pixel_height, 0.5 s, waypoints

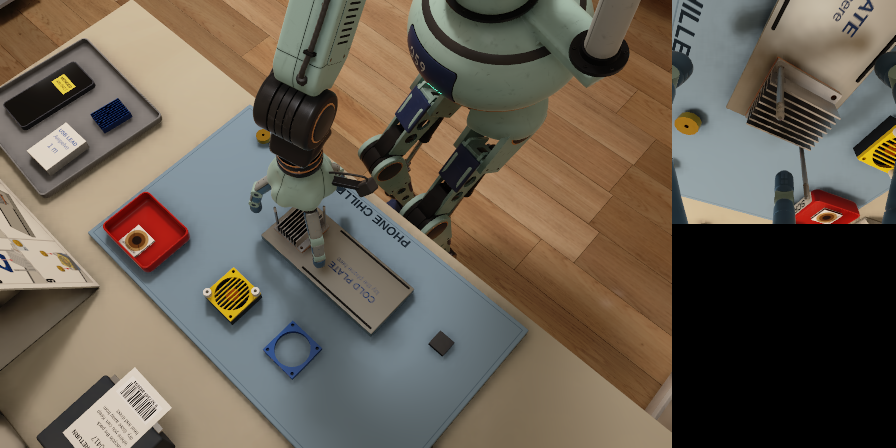R -52 819 437, -1 100 -1, -68 -1 -73, 135, tips 0 -76 148, 65 38 148, -65 38 148. Base. Camera 888, -1 89 46, 100 1 0

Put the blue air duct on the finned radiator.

R299221130500484500465t500514499i481489499m519489499 B500500500
